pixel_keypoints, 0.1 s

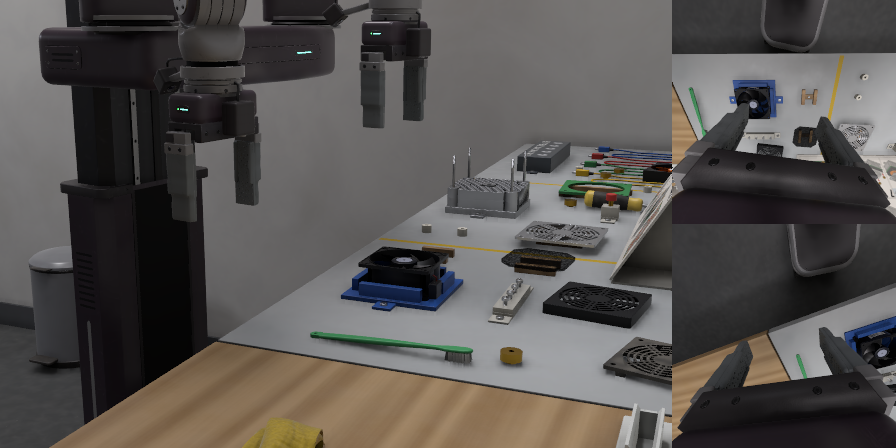R -134 -25 983, 0 97 23, 56 -19 80, 94. L 78 -146 1170, 0 97 23, 56 -19 80, 94. Base. Camera 1163, 0 -97 -23

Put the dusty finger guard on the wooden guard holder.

R377308497346481497413455498 L558201497577332498534344498 B525474513
